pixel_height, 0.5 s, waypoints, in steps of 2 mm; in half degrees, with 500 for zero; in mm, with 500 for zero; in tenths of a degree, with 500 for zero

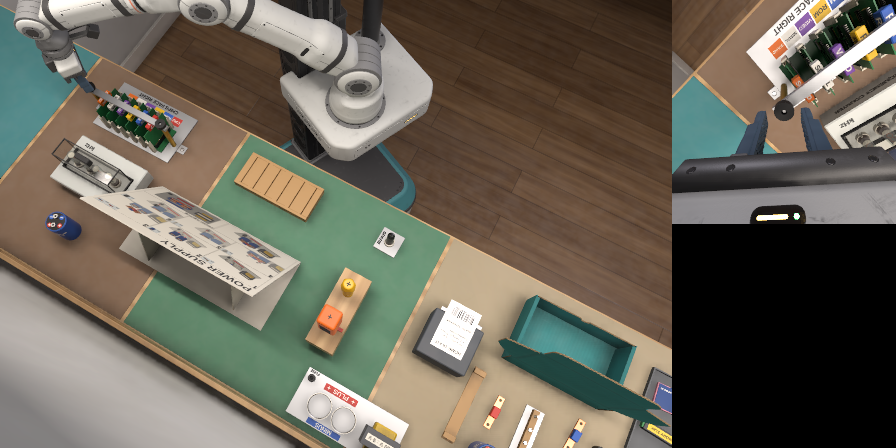R -629 1110 740, -1 100 -1, 46 0 -89, 39. Base. Camera 2080, 0 95 31, 100 0 0

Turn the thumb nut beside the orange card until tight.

R083055534500500500500 B500500501
